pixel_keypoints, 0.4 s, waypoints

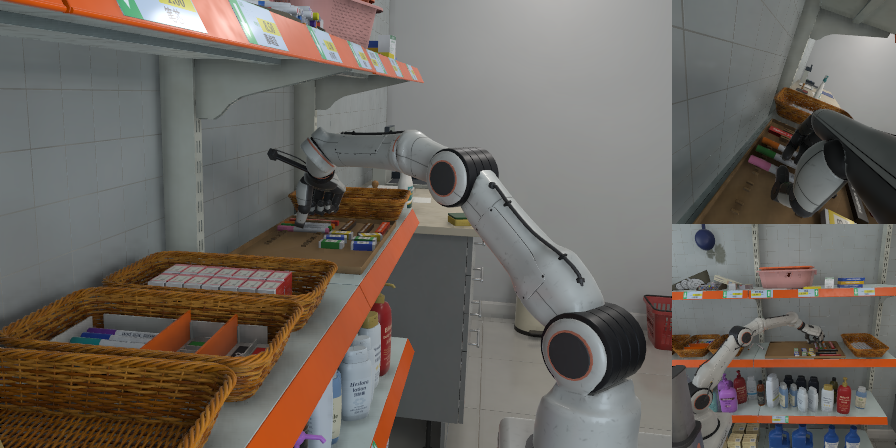R -87 -2 1719, -26 86 43, 21 -39 90, 2, tips 25 50 155, 25 85 157, 9 61 105, -14 57 94, -30 56 85. Base. Camera 357, 1 -98 -19

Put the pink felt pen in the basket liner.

R477436499464501499467496499t500500500i500499500m500500500r500500499l500500500 B500500500
